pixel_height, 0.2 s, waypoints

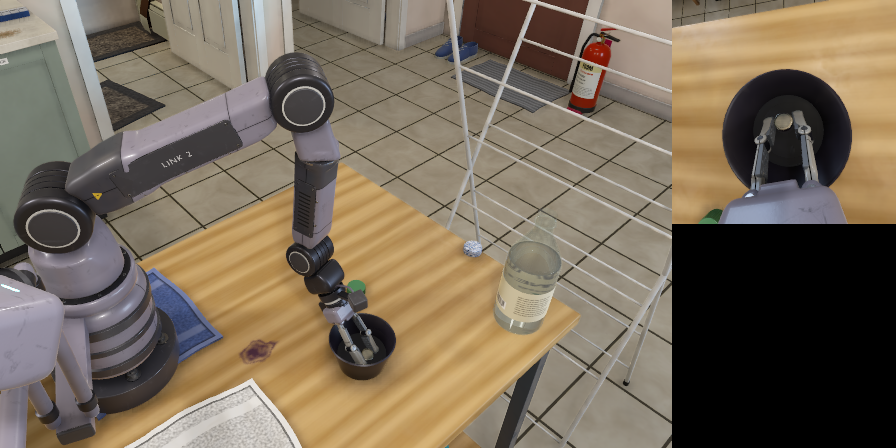R 45 798 615, 45 82 -35, -61 0 -79, 23. Camera 826, 0 64 77, 100 0 0

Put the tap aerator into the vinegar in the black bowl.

R363350028500500500486
